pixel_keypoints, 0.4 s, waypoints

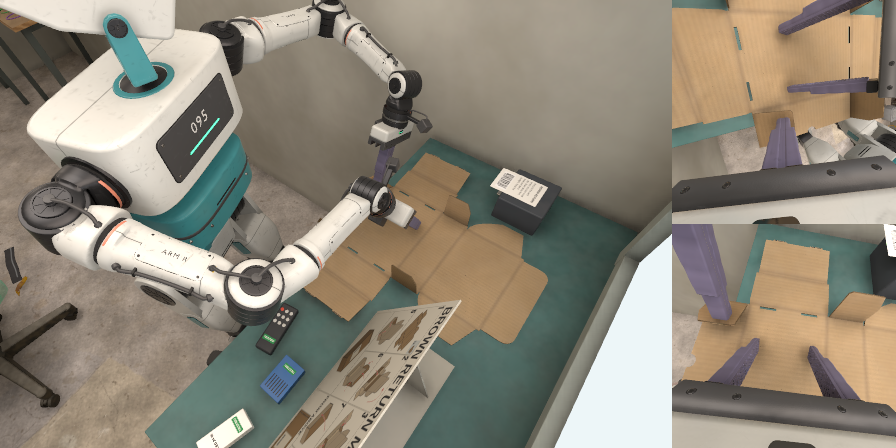R 166 -21 999, 40 14 91, 77 48 -41, 84. L 113 -115 1038, -17 78 60, -62 39 -69, 0. Base. Camera 826, -7 -58 -81

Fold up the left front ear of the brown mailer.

R547481527542479525576510524 L548389512535450508541446514 B500500500
